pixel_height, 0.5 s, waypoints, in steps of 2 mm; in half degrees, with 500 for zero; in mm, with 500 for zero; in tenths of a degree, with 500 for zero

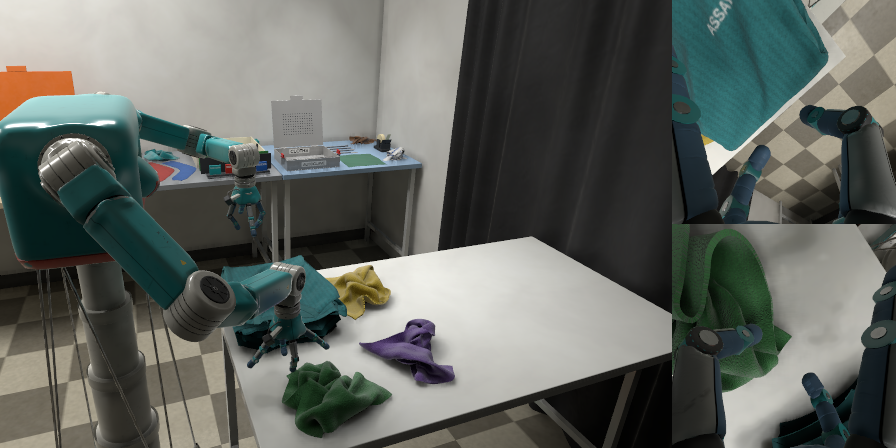R -92 757 965, 1 100 -4, -37 4 93, 52, tips 0 -33 123, 91 0 113, 0 32 123, -97 0 108. L -251 587 1375, 0 100 -1, -93 0 -36, 40, tips 0 27 123, 95 0 110, 0 -26 123, -94 0 111. Base. Camera 1615, 1 39 92, 100 -3 0

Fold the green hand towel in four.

R289362425496500498499t500500500i505500496m500500500r501500500 L246224514t500500500i502500498m500500500r496500497 B500500500
